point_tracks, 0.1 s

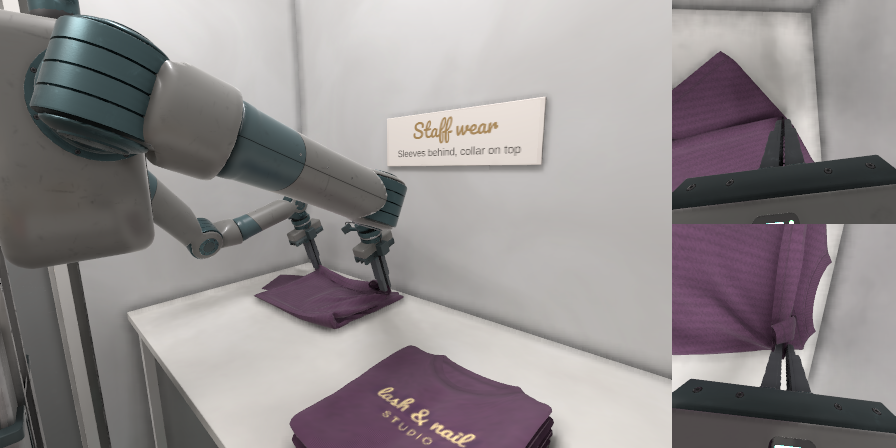R 151 188 1088, 28 88 38, 70 -46 55, 8. L -73 154 1344, 28 88 38, 70 -46 55, 4. Base. Camera 454, -4 -98 -18
0: (374.5, 251.0, 1.043)
1: (381.0, 286.7, 1.081)
2: (386.7, 281.6, 1.096)
10: (306.1, 236.0, 1.299)
11: (318.2, 261.8, 1.351)
12: (313.7, 265.0, 1.338)
base: (0.000, 0.000, 0.000)

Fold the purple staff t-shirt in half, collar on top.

0: (379.1, 255.7, 1.060)
1: (384.9, 291.0, 1.096)
2: (390.5, 286.1, 1.112)
10: (311.2, 239.8, 1.317)
11: (322.0, 265.8, 1.367)
12: (317.8, 268.6, 1.354)
